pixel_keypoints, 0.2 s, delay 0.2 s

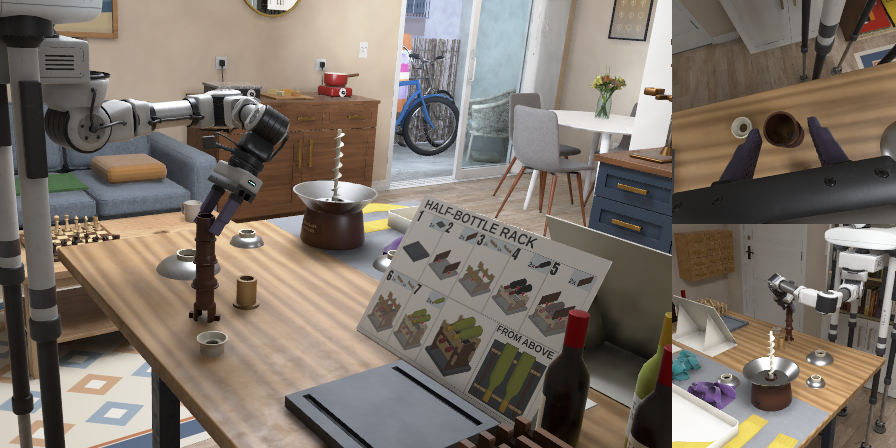R -245 0 1314, -51 86 -9, -59 -27 77, 57. Base. Camera 598, 7 -95 -29

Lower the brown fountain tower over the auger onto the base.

R400426497372510506362501487 B500500500
